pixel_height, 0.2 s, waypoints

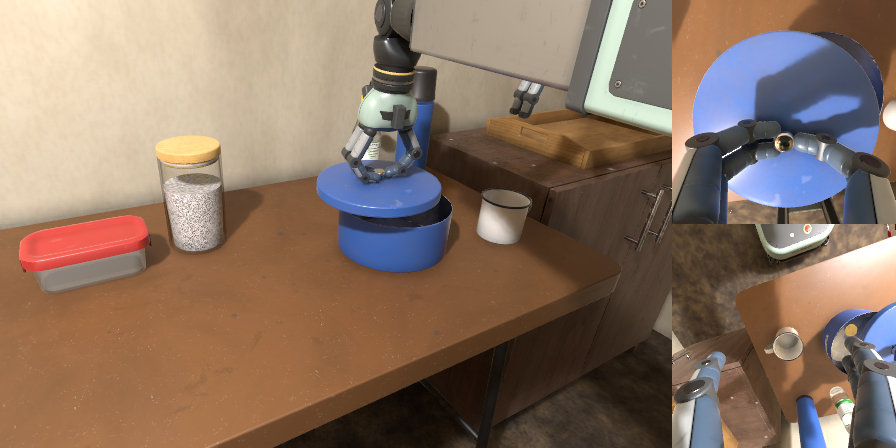R 355 146 703, 0 100 0, -97 0 -26, 126, tips 0 -75 146, 12 74 147, -12 74 147. L 79 271 684, -4 99 10, 95 1 31, 11, tips 0 17 130, 12 -12 130, -12 -10 131. Camera 412, 2 46 89, 100 -4 0

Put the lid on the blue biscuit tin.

R563104266500500500500 L397184116500510500489t500493497i500505498m500506497
